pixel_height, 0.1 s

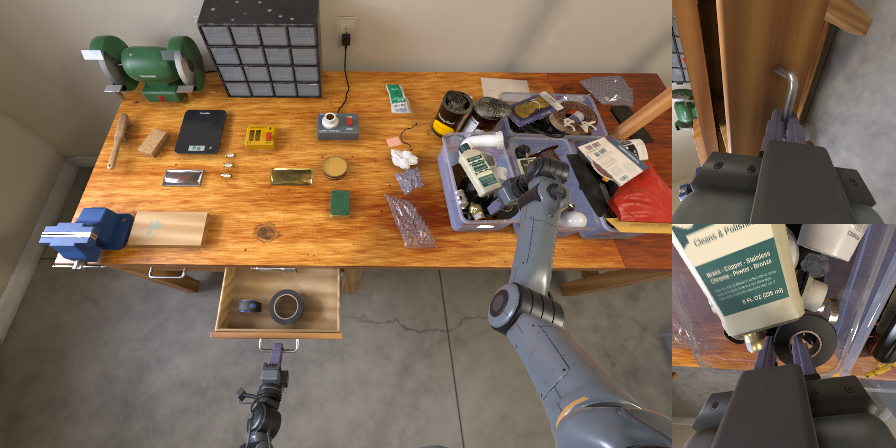R 500 773 382, -1 100 5, 96 0 27, 25. L -186 986 -20, 0 57 82, 0 82 -57, 10. Base. Head -8 67. Camera 1020, 0 92 39, 100 0 0

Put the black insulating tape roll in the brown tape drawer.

R501204273502498498475 L277350033499501500490 B500500500 E501500
